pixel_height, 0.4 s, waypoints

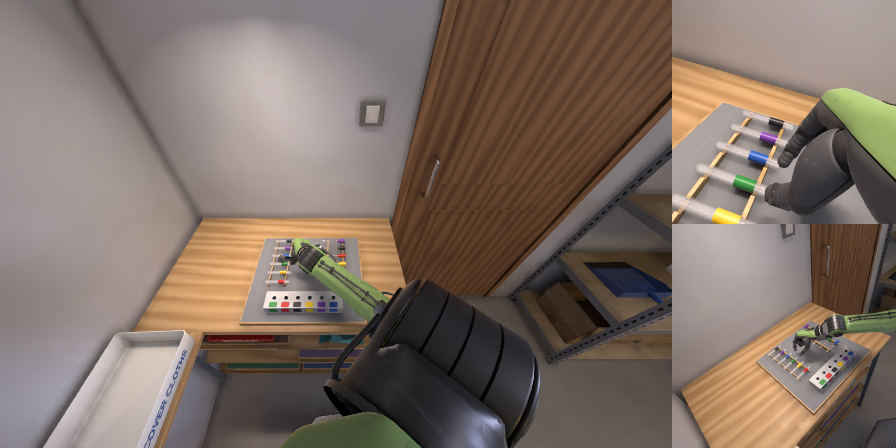R -164 683 522, -41 90 12, -1 -13 99, 10, tips 15 29 125, 15 64 125, 6 44 74, -10 40 66. Base. Head -51 44. Camera 759, 0 69 72, 100 0 0

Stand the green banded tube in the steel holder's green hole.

R291257069497500495501t500499500i499501500m500500500r500500499 B500500500
